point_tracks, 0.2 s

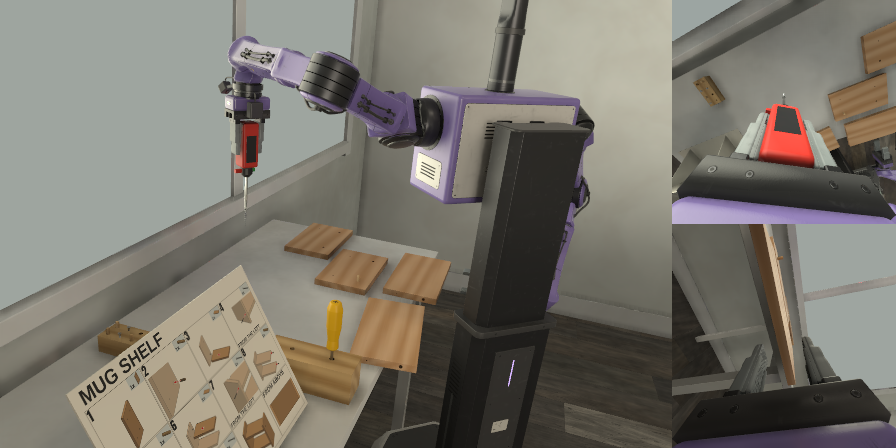R 382 169 1621, -93 -16 32, 5 -94 -33, 50. L -214 -181 1323, -8 94 34, 80 -14 58, 46. Base. Camera 1458, 7 -94 -34
0: (507.7, 288.8, 1.583)
1: (463.9, 291.6, 1.633)
2: (466.9, 269.8, 1.610)
10: (246.9, 96.2, 1.283)
11: (257.9, 146.3, 1.342)
12: (233.2, 148.1, 1.304)
base: (0.000, 0.000, 0.000)

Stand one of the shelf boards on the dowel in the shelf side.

0: (496.7, 292.0, 1.582)
1: (452.9, 293.9, 1.630)
2: (456.4, 272.3, 1.606)
10: (247.0, 95.9, 1.282)
11: (256.2, 146.1, 1.339)
12: (235.3, 147.6, 1.307)
